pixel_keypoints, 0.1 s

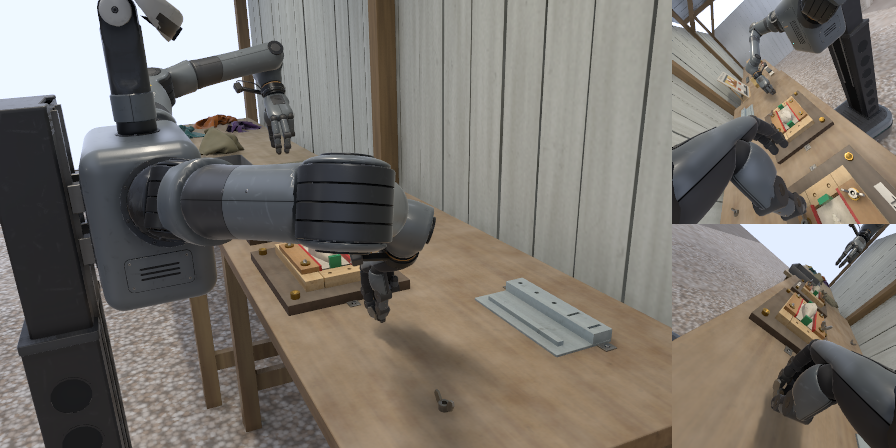R 76 155 1051, 6 94 32, -31 -29 91, 7, tips 17 33 124, 24 58 125, 6 55 125, -13 41 60. L -156 -212 1576, 6 94 33, -36 -28 89, 71, tips 16 -3 123, 27 -90 125, 6 -90 125, -13 -40 66. Base. Camera 542, -6 -94 -32

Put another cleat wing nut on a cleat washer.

R522512535527606538522599530t501514495i499493498m500493496r500501498 L437314500437377503447387498t500500500i500500500m500501500r500500500 B500500500
